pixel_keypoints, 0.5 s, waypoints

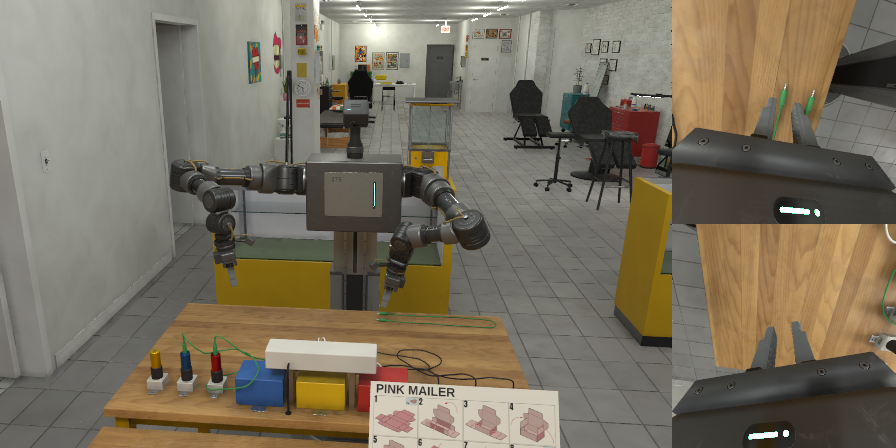R -346 192 1880, 14 93 33, 27 29 -92, 22. L 175 282 2011, -27 91 32, 11 -30 95, 23. Base. Camera 943, 0 -96 -30

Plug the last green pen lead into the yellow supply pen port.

R390535500 L562598510547634510547642510 B500500500
